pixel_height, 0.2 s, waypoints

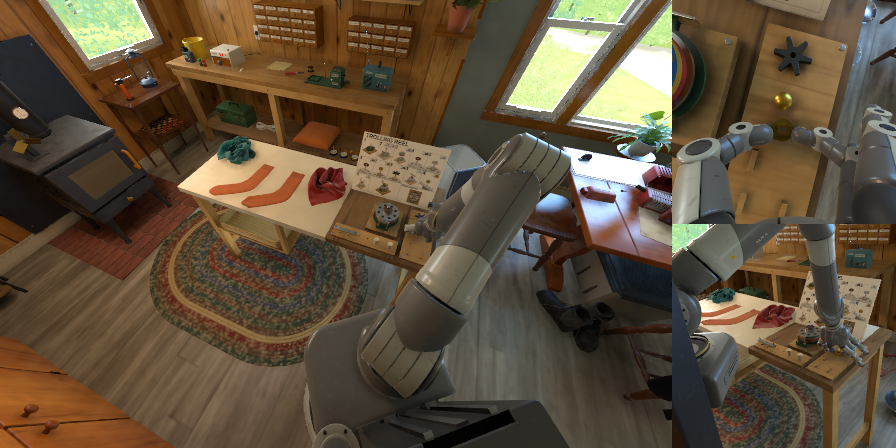R 391 877 624, 8 91 41, 98 0 -18, 22, tips 0 -26 158, 30 108 170, 0 20 160, -30 104 172. Base. Camera 895, 0 79 61, 100 0 0

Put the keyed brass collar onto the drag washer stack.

R415221074500500500486t500503498i500496502m500496498r500497502 B500500501
